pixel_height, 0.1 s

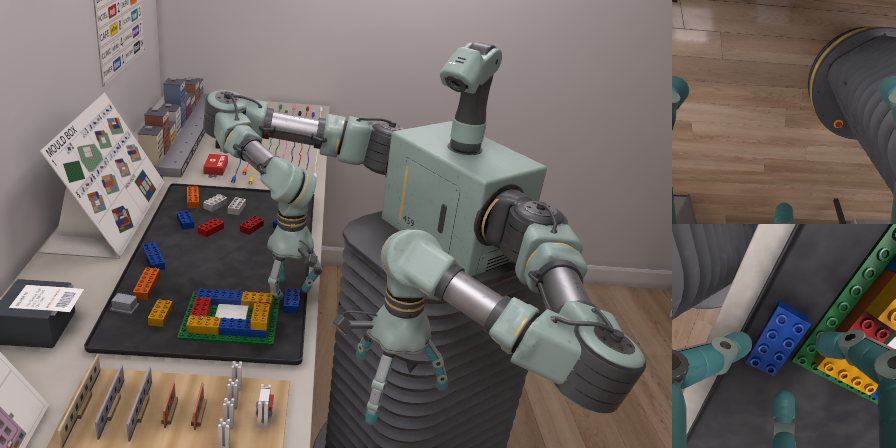R -42 788 1153, 0 100 0, -100 0 0, 55, tips 0 -36 147, 31 18 147, -31 18 147. L 144 710 782, 0 100 0, -55 0 83, 142, tips 0 82 147, 71 -41 147, -71 -41 147. Base. Camera 843, 4 48 88, 100 -8 0

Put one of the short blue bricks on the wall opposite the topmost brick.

R287290040500500500501t500500500i501500500m500500500 L391381133 B500500500
